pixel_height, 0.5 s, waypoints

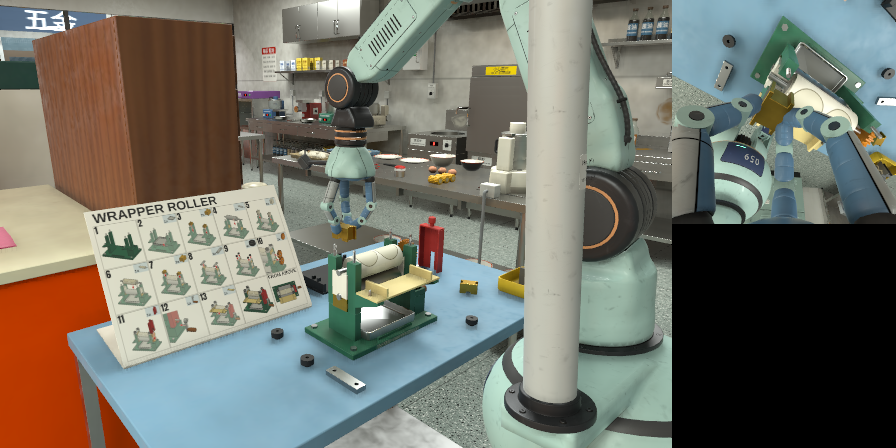R 23 261 925, -2 100 -2, 71 2 70, 14, tips 0 -31 147, 4 4 145, -7 4 144. Base. Camera 501, 0 27 96, 100 0 0

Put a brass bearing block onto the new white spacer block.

R348228229500502500486t500517494i485488488m514492490 B500500500
